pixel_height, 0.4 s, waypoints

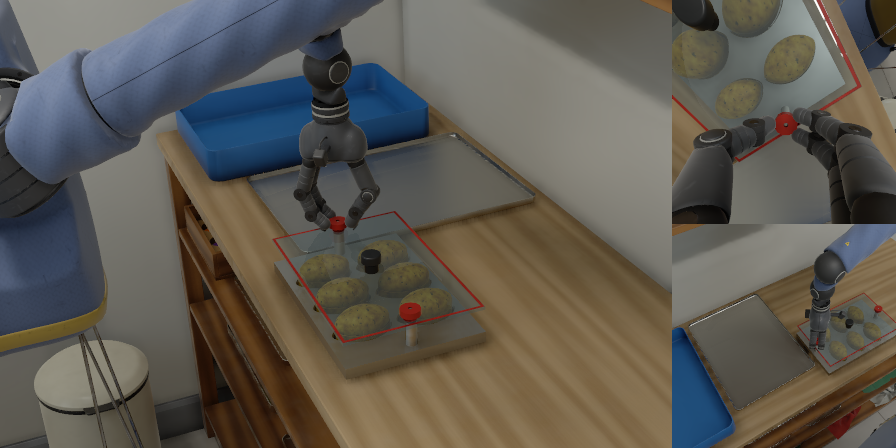R -49 866 1652, 1 100 0, -95 1 32, 21, tips 0 -22 176, 15 21 177, -15 22 178. Base. Camera 958, -3 47 88, 100 6 0

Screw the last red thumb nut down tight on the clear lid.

R337215091501587500485t500508497i500495498m500494498 B500500500
